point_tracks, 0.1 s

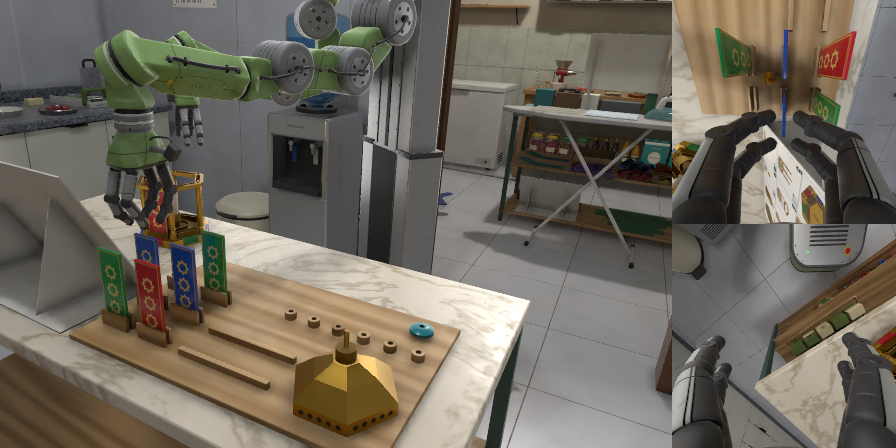R -441 -262 1541, -3 93 35, 43 33 -84, 126, tips 18 -74 147, 18 74 147, -18 74 147, -18 -74 147. L -327 -12 876, -3 93 36, -48 30 -82, 18, tips 18 17 146, 18 -17 146, -18 -16 146, -18 16 146. Base. Camera 1315, 3 -94 -35
0: (185.3, 94.9, 1.499)
1: (183.8, 131.3, 1.603)
2: (192.9, 140.6, 1.480)
3: (0.018, -0.074, 0.147)
4: (0.018, 0.074, 0.147)
5: (-0.018, 0.074, 0.147)
6: (-0.018, -0.074, 0.147)
10: (135.9, 146.4, 0.834)
11: (134.5, 219.1, 0.861)
12: (152.0, 212.7, 0.892)
13: (0.018, 0.017, 0.146)
14: (0.018, -0.017, 0.146)
15: (-0.018, -0.016, 0.146)
16: (-0.018, 0.016, 0.146)
base: (0.000, 0.000, 0.000)

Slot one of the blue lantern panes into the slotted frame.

0: (185.3, 94.9, 1.499)
1: (183.8, 131.3, 1.603)
2: (192.9, 140.5, 1.480)
10: (135.6, 147.5, 0.835)
11: (134.0, 220.0, 0.862)
12: (151.6, 213.7, 0.893)
